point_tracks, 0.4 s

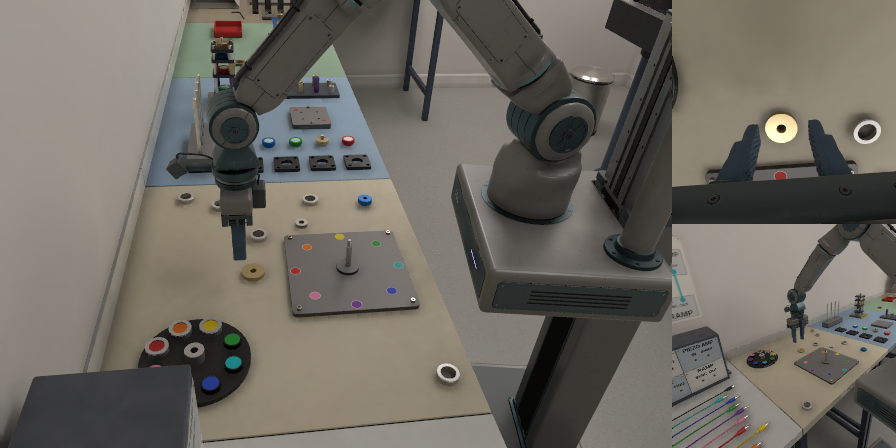R -161 32 932, -5 82 57, -14 -58 81, 44. Base. Camera 1490, 5 -81 -58
0: (234.9, 180.2, 0.863)
1: (238.8, 253.9, 0.906)
2: (238.6, 230.7, 0.958)
base: (0.000, 0.000, 0.000)

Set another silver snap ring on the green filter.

0: (251.7, 162.0, 0.944)
1: (254.7, 230.4, 0.987)
2: (253.8, 210.2, 1.039)
